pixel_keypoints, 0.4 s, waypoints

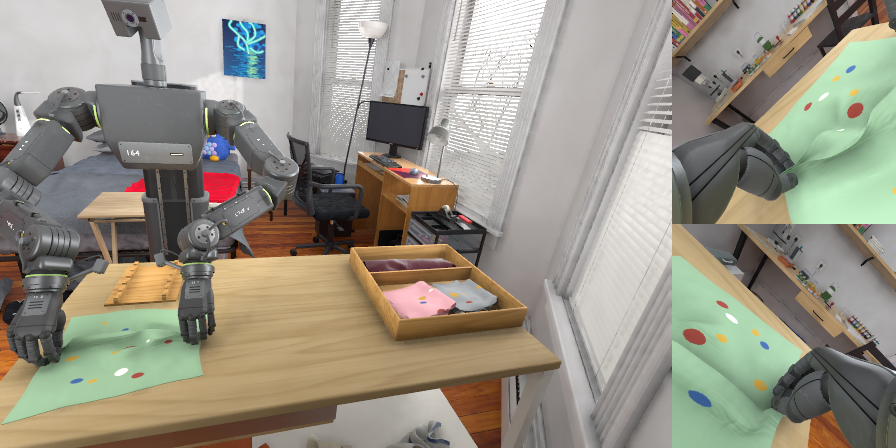R -510 238 607, -8 93 36, 25 37 -89, 0, tips 13 33 104, 17 45 105, 3 46 105, -11 41 103, -23 43 92. L -293 228 682, -8 93 36, -25 -37 90, 4, tips 13 -31 104, 18 -46 105, 4 -49 105, -11 -42 102, -23 -44 92. Base. Camera 499, 8 -93 -37

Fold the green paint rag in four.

R204604498227671528209709462t500474501i500527501m500523501r499530501l498526501 L351591501357662498356671506t505467481i499518491m500511496r500499500l500499500 B500500500
